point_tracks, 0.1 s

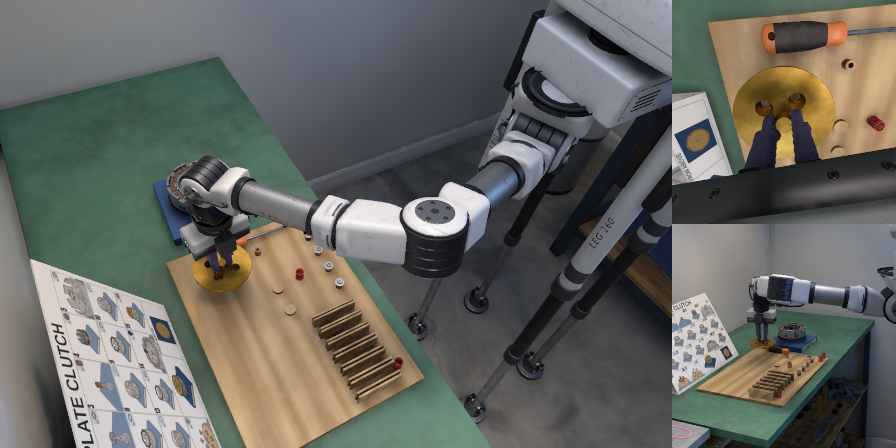R -220 72 993, -7 62 78, 79 -45 43, 17. Base. Camera 933, 7 -62 -78
0: (213.3, 221.6, 0.899)
1: (211.6, 265.2, 0.985)
2: (228.7, 255.9, 1.001)
base: (0.000, 0.000, 0.000)

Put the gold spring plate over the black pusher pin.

0: (205.2, 192.7, 0.902)
1: (208.2, 236.5, 0.992)
2: (217.6, 232.0, 1.000)
